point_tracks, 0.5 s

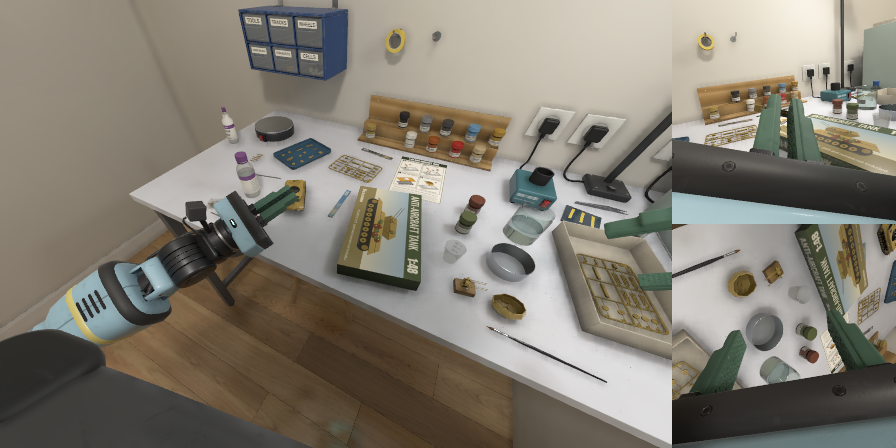R 362 38 282, -49 28 83, -67 -73 -15, 78. L -91 -54 448, 80 -57 18, 60 75 -28, 8. Base. Head 16 46. Camera 429, 0 -69 -72
0: (876.8, 229.5, 0.183)
1: (656.2, 283.4, 0.290)
2: (617.4, 224.9, 0.275)
10: (231.7, 231.0, 0.427)
11: (291.1, 199.9, 0.444)
12: (283.0, 189.2, 0.452)
base: (0.000, 0.000, 0.000)
head: (0.277, 0.809)

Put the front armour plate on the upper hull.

0: (877.4, 229.6, 0.183)
1: (656.5, 283.5, 0.289)
2: (617.6, 225.0, 0.275)
10: (251.3, 231.2, 0.400)
11: (292.6, 192.2, 0.475)
12: (280.4, 188.5, 0.481)
